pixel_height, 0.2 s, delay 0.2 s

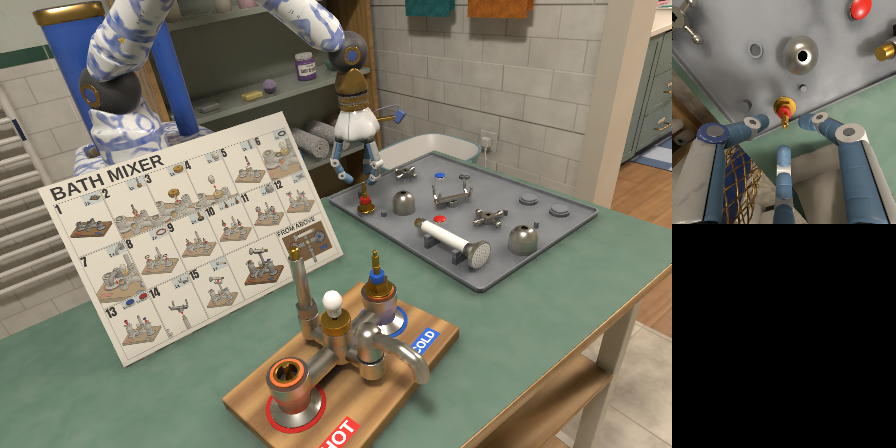R 4 402 846, 1 100 0, -40 1 -92, 40, tips 0 -28 147, 24 14 147, -24 14 147. Base. Camera 498, -7 52 85, 99 13 0

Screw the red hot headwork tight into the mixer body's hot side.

R363195045498500501499t500500500i500500500m500500500 B500500500
